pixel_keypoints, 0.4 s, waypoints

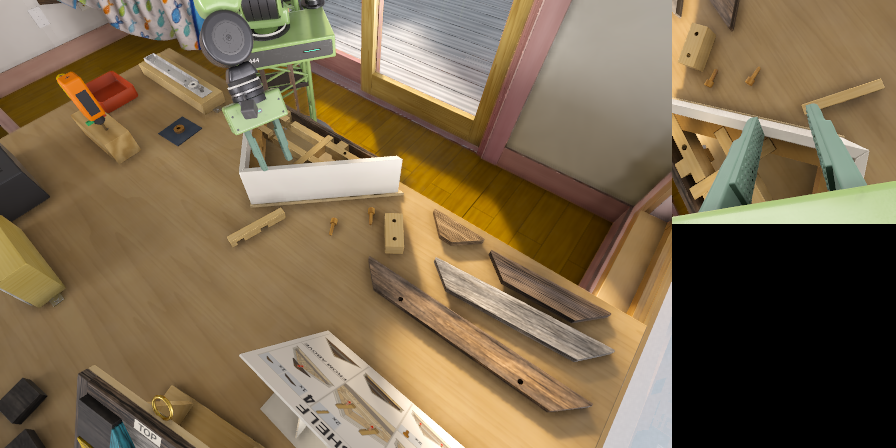R -122 -125 760, 31 84 44, -87 44 -22, 44. Base. Camera 703, -5 -56 -83

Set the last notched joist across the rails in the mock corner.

R383361467432419484412450468 B500500500
